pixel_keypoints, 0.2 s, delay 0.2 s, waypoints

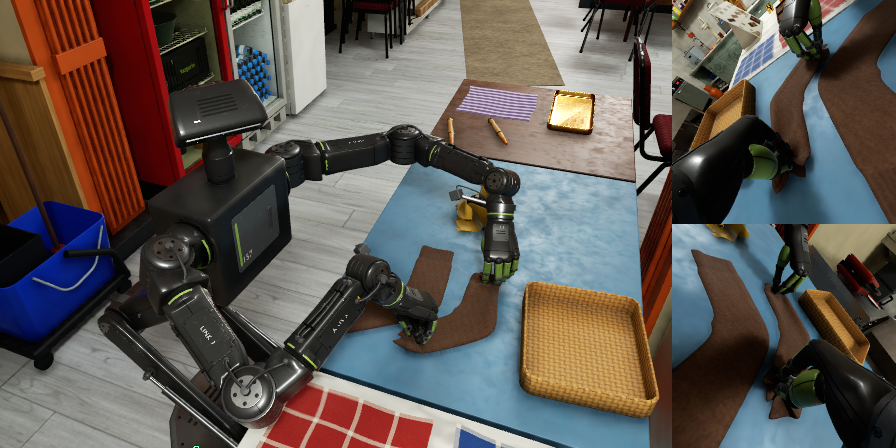R 163 222 1143, 3 82 58, 97 -18 19, 0, tips 15 39 124, 22 49 125, 6 50 125, -12 47 122, -28 49 110. L 354 125 1272, 3 82 57, 13 -57 81, 0, tips 14 -40 125, 22 -53 126, 2 -50 126, -12 -47 122, -28 -49 110. Base. Camera 1661, -3 -82 -58

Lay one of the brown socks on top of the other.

R580592499572657499580654499t507543473i495475486m499487493r500500500l500500500 L657516500649574500650582500t508452472i497525487m504513492r500499500l500500500 B500500500
